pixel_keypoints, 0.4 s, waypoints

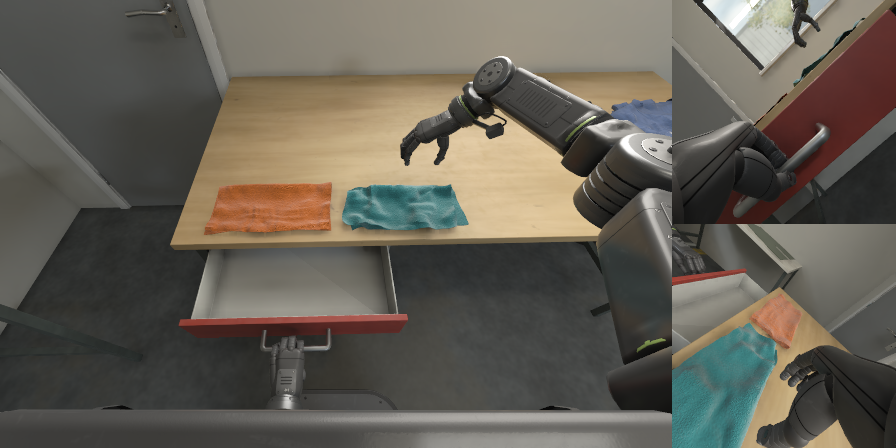R 200 -147 652, 0 58 81, -100 -4 2, 56, tips 12 5 104, 17 73 106, 3 74 105, -11 74 102, -23 75 92. L -79 268 600, -2 0 100, 1 100 0, 0, tips 13 -37 103, 15 -48 105, 3 -45 105, -10 -50 102, -24 -51 92. Base. Head 0 54. Camera 1359, 0 -58 -82

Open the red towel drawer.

R600335498603405498567403498t500500500i500500500m500500500r500500500l500500500 L454750473463706478461692478t505472482i501519491m501509495r501505498l501505499 B500500500
